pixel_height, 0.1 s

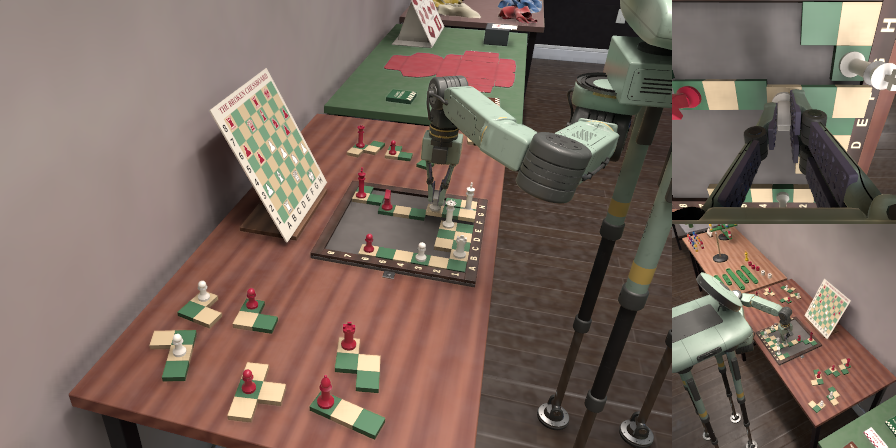R 240 657 1193, 0 100 0, 96 0 -28, 11. Base. Camera 731, 0 53 85, 100 -1 0

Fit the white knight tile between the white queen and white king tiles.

R435195070500500500489 B500500500
